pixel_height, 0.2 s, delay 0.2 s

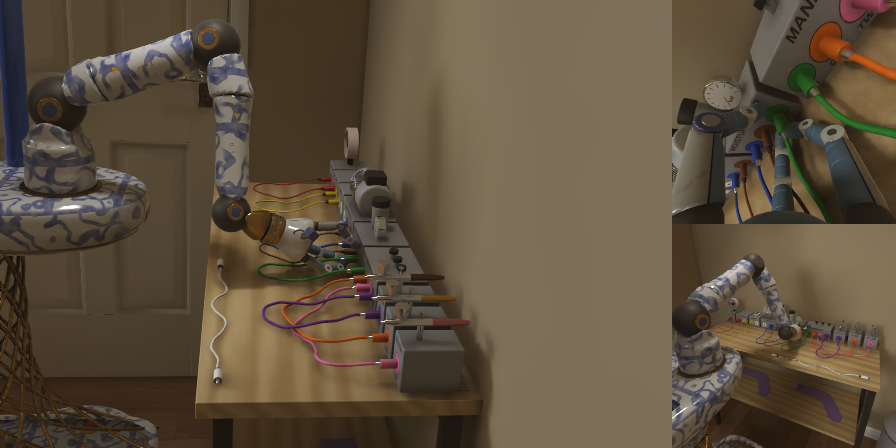R 59 623 1469, 90 40 18, -39 92 -6, 28, tips 0 -32 146, -2 12 140, -21 9 151. Base. Camera 660, 2 35 94, 100 -6 0

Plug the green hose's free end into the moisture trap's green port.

R345257037501500498481t500500500i493489496m516494494 B500500500
